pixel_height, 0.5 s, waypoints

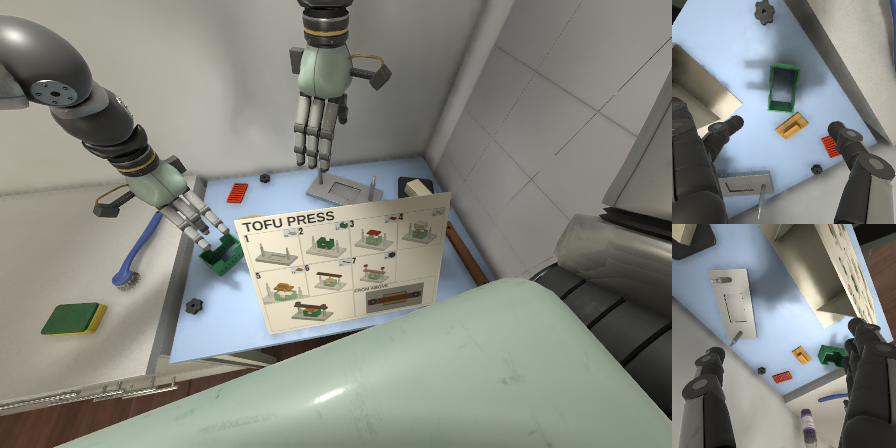R -13 256 377, 0 100 -1, -37 -1 -93, 126, tips 0 -75 145, 23 74 147, 0 74 147, -23 74 147. L -324 400 292, 0 100 0, -81 1 58, 92, tips 0 58 146, 23 -99 132, 0 -52 147, -23 -99 132. Base. Camera 609, 0 82 57, 100 0 0

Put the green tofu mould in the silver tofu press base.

R325136342500474500500 L211239106501503500480t500496499i500497497m500504500r500497497
